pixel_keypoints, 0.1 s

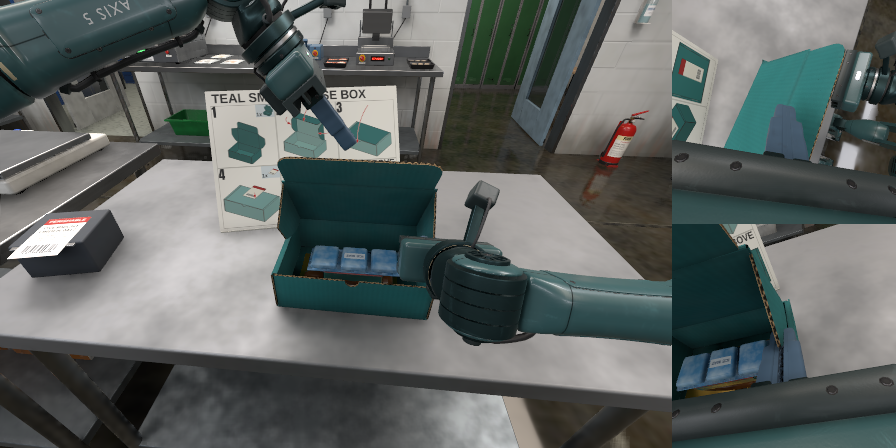R 143 31 466, 9 -14 99, 99 8 -8, 2. L 13 -115 407, 60 62 50, 7 58 -81, 0. Base. Head 5 36. Camera 412, 0 -81 -58

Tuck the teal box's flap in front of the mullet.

R614561501586529500598530501 L482261498539388483537378493 B500500500
